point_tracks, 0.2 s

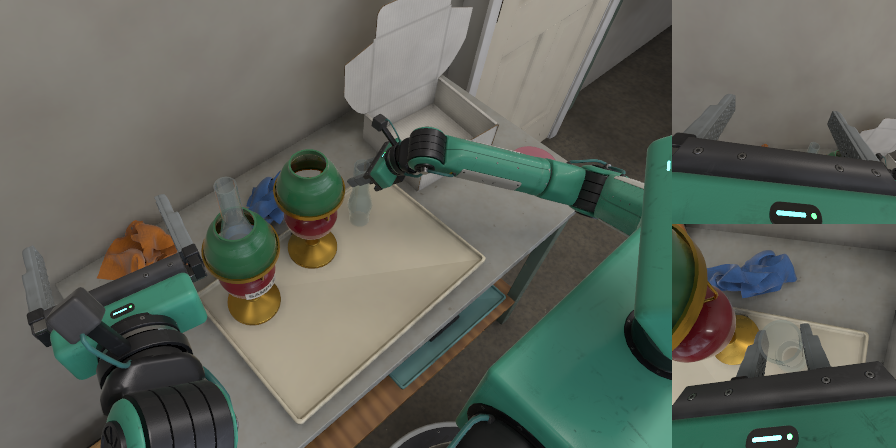R 51 -112 1220, -61 16 77, 46 -73 51, 38. L -215 10 494, -48 -67 56, 88 -40 27, 110. Base. Camera 1101, 1 -58 -82
0: (394.3, 160.4, 1.127)
1: (351.7, 182.5, 1.205)
2: (362.8, 165.1, 1.235)
10: (136.7, 337.9, 0.427)
11: (169.1, 206.7, 0.512)
12: (28.6, 264.0, 0.477)
base: (0.000, 0.000, 0.000)

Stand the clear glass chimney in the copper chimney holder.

0: (394.7, 157.6, 1.119)
1: (352.4, 179.1, 1.198)
2: (362.6, 163.1, 1.226)
10: (136.7, 337.6, 0.427)
11: (169.1, 206.5, 0.512)
12: (28.7, 263.8, 0.477)
